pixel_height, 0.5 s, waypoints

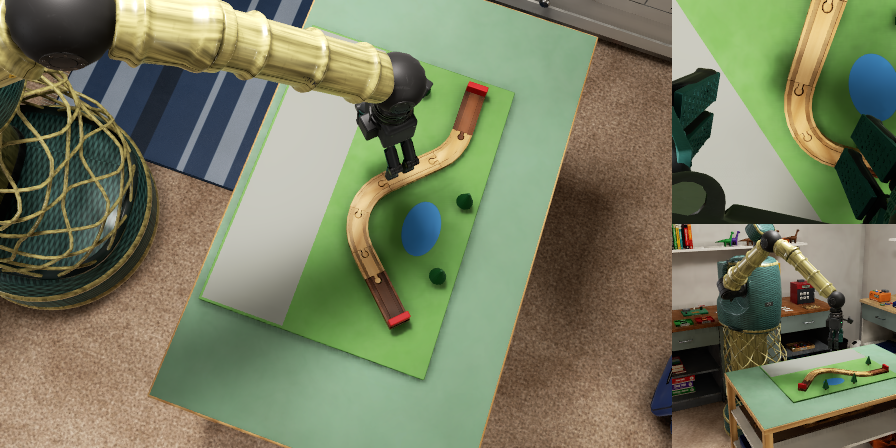R 133 1255 531, 2 100 0, 43 -1 -90, 100. Camera 1409, 4 96 29, 100 -4 0

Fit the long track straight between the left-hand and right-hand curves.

R382143156500500501500
